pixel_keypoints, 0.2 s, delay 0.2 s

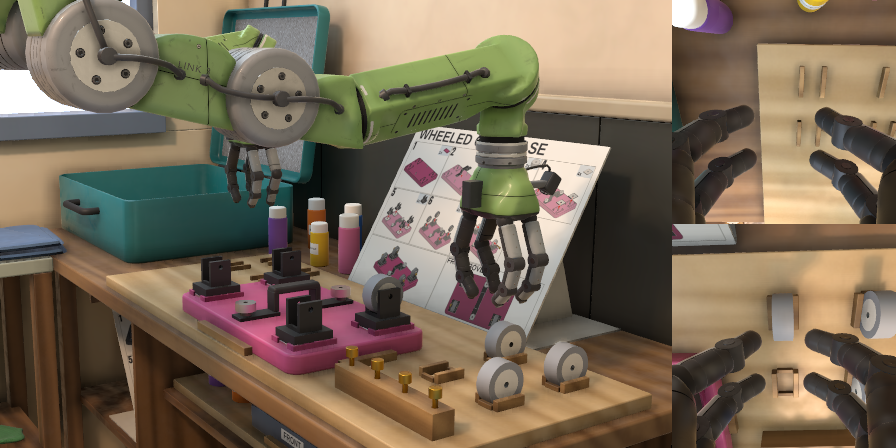R 193 77 1141, 0 98 19, 54 16 -83, 31, tips 18 -23 147, 18 23 147, -18 23 147, -18 -23 147. L -147 -49 1689, 0 98 19, 53 16 -83, 43, tips 18 30 146, 18 -29 146, -18 -29 146, -18 29 146. Base. Camera 404, 0 -98 -19

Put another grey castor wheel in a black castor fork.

R660498506642634508672650505t500500500i500500500m500500500r500500500 L416357500426461499408454501i500500500m500500500r500500500 B500500500
